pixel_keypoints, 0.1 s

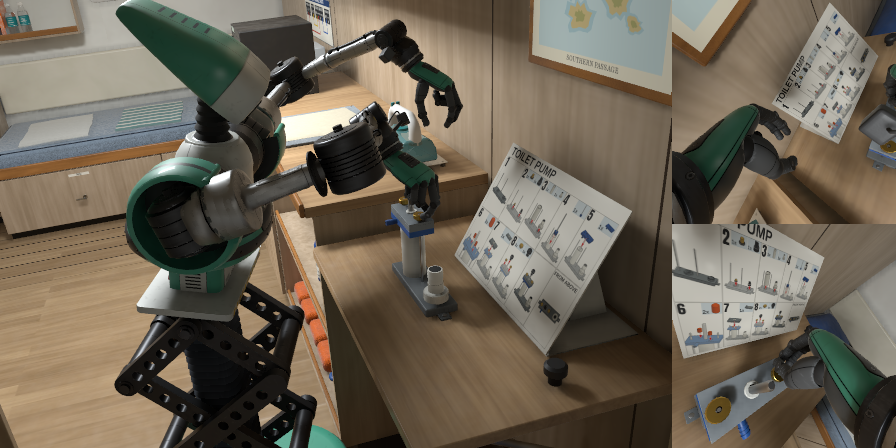R 181 -26 1332, 12 90 42, 78 18 -59, 0, tips 27 53 118, 22 59 125, 6 56 124, -10 43 56, -22 41 51. L 234 -239 1461, 9 90 42, -93 -7 36, 34, tips 15 -22 124, 24 -72 126, 6 -72 126, -10 -40 66, -21 -39 59. Base. Camera 1550, -10 -90 -42

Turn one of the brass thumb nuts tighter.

R581400500t490502500i500491497m500493497r500500500l500500500 L598267500586345501612345499t500500500i500500500m500500500r500500499l499500500 B500500500
